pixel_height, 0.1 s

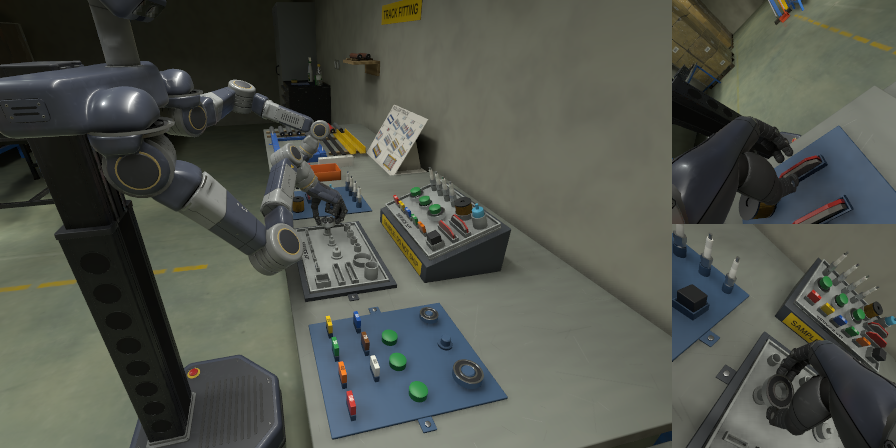R -31 489 947, 0 100 -1, 98 0 22, 40, tips 15 18 125, 24 73 125, 6 73 125, -10 43 56, -22 42 50. L -173 484 1218, 0 100 0, 98 0 21, 23, tips 15 -28 124, 24 -66 126, 6 -66 125, -10 -40 66, -21 -40 59. Base. Camera 544, -1 47 88, 100 1 0

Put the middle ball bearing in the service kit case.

R327220048501500500485t501517497i499491498m500492498r500500500l501500500 L291185060500500500499t500500500i500500500m500500500r500500500l500500500
